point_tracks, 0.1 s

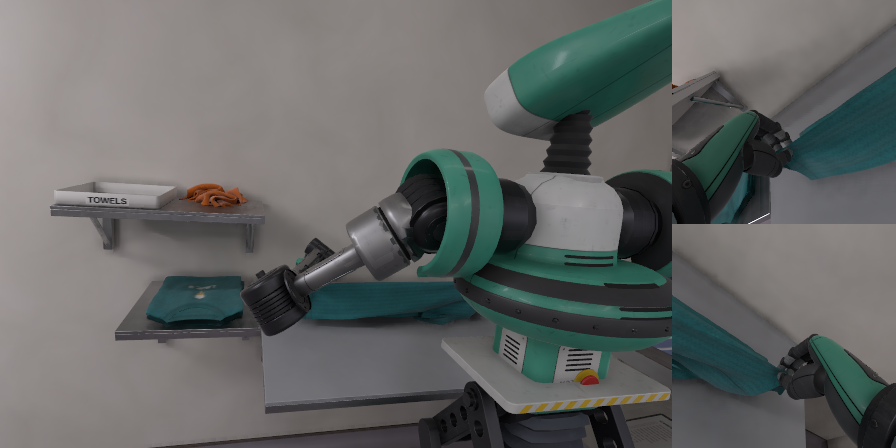R 532 203 1266, -15 87 46, -18 -48 86, 0, tips 15 48 121, 20 59 126, 3 57 125, -13 52 122, -28 53 109. L -73 193 1130, -14 87 47, 18 49 -85, 0, tips 18 -45 121, 24 -60 126, 3 -58 125, -13 -52 122, -27 -54 109. Base. Camera 1354, 9 -98 -19
0: (501.3, 252.7, 1.211)
1: (490.3, 283.5, 1.257)
2: (487.2, 279.9, 1.275)
3: (0.015, 0.048, 0.121)
4: (0.020, 0.059, 0.126)
5: (0.003, 0.057, 0.125)
6: (-0.013, 0.052, 0.122)
7: (-0.028, 0.053, 0.109)
10: (316.0, 253.0, 1.073)
11: (311.7, 287.4, 1.121)
12: (310.9, 283.3, 1.138)
13: (0.018, -0.045, 0.121)
14: (0.024, -0.060, 0.126)
15: (0.003, -0.058, 0.125)
16: (-0.013, -0.052, 0.122)
17: (-0.027, -0.054, 0.109)
base: (0.000, 0.000, 0.000)

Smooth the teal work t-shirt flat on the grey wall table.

0: (504.1, 259.6, 1.197)
1: (492.7, 290.5, 1.244)
2: (489.5, 286.8, 1.261)
3: (0.019, 0.070, 0.109)
4: (0.020, 0.040, 0.118)
5: (0.004, 0.048, 0.121)
10: (316.3, 260.1, 1.060)
11: (312.0, 294.5, 1.108)
12: (311.2, 290.2, 1.125)
13: (0.019, -0.068, 0.109)
14: (0.020, -0.040, 0.118)
15: (0.004, -0.049, 0.121)
17: (-0.028, -0.054, 0.109)
